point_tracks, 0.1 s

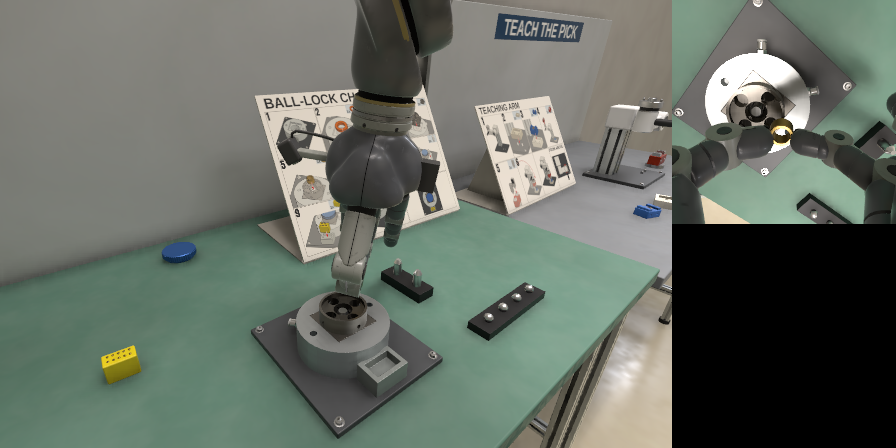R 24 60 446, -11 88 45, 25 -42 87, 13, tips 0 -21 158, 30 95 176, 0 15 160, -30 108 170. Base. Camera 337, 1 -91 -43
0: (370.3, 179.0, 0.391)
1: (351.9, 279.9, 0.431)
2: (357.3, 265.4, 0.460)
3: (0.000, -0.021, 0.158)
4: (0.030, 0.095, 0.176)
5: (0.000, 0.015, 0.160)
6: (-0.030, 0.108, 0.170)
base: (0.000, 0.000, 0.000)

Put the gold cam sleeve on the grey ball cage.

0: (360.0, 190.8, 0.377)
1: (342.8, 291.1, 0.422)
2: (346.1, 281.3, 0.440)
3: (0.000, -0.013, 0.154)
5: (0.000, 0.004, 0.154)
6: (-0.030, 0.109, 0.170)
